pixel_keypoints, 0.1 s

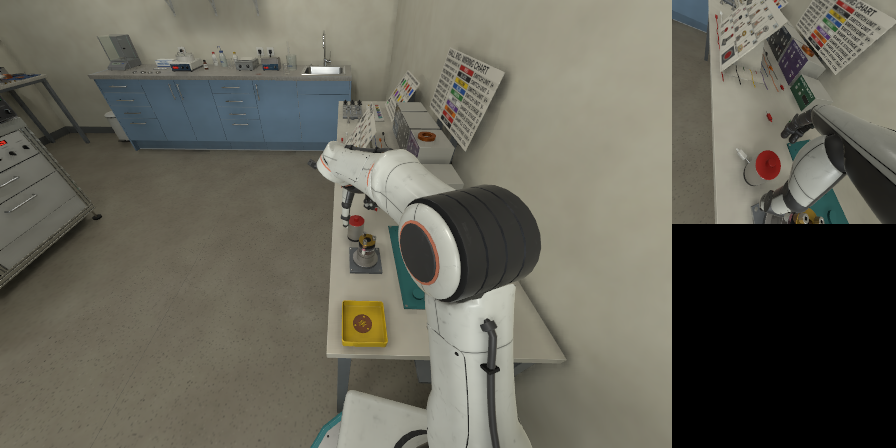R 80 -40 858, 0 73 68, 69 -49 53, 110, tips 22 1 177, 33 132 178, 9 133 178, -14 57 93, -31 56 84. Camera 682, 0 -73 -68

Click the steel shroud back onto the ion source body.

R523442520509494527530474510t500512500i500487500m500488500r500500500l500500500
